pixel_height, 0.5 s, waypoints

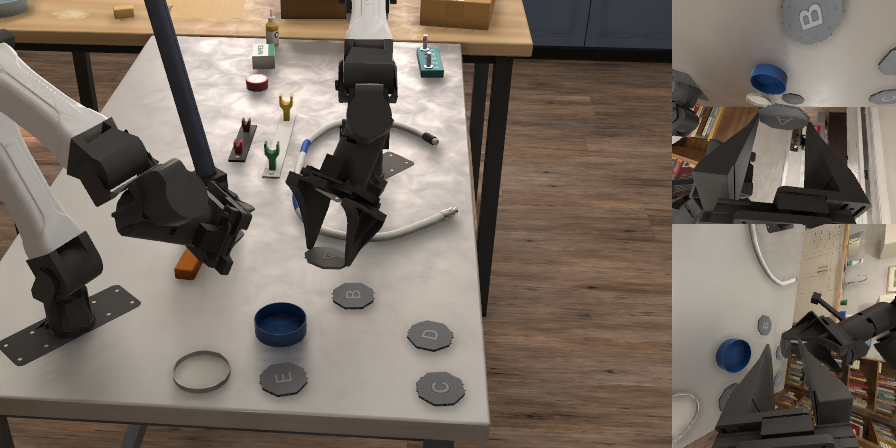R -132 674 1053, 73 48 48, 40 -88 27, 36. L -11 725 1053, -41 74 -53, 81 3 -58, 62. Camera 838, 0 54 84, 100 1 0

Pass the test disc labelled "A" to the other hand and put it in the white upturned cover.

R251216162498499498500 L310226125485531512496
